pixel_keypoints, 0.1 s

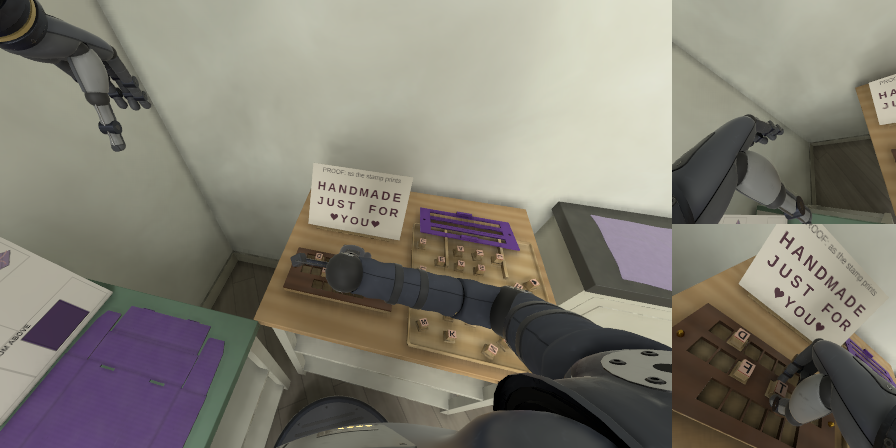R 28 133 697, 0 64 77, 25 -75 62, 9, tips 16 30 124, 16 62 126, 7 45 63, -10 43 56, -22 42 51. L -300 -152 375, 0 64 77, 21 75 -63, 96, tips 15 12 123, 21 -106 124, 4 -106 125, -13 -107 122, -28 -104 102. Base. Camera 665, 0 -64 -77

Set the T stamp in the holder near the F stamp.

R511533496508580493510562500t500497500i499504500m500499500r500500500l501500500 L227188500 B500500500
